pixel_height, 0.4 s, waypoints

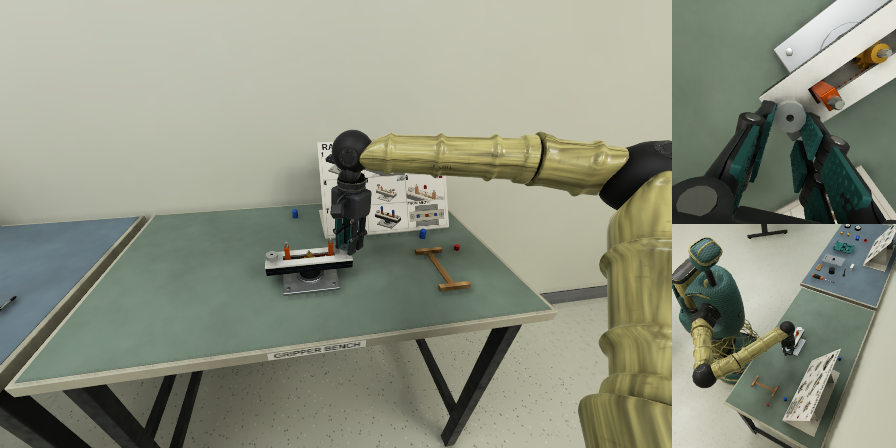R 34 395 550, 0 100 0, -73 0 69, 27. Head -14 32. Camera 487, 0 53 85, 100 0 0

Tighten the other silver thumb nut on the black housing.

R351244091500593500490
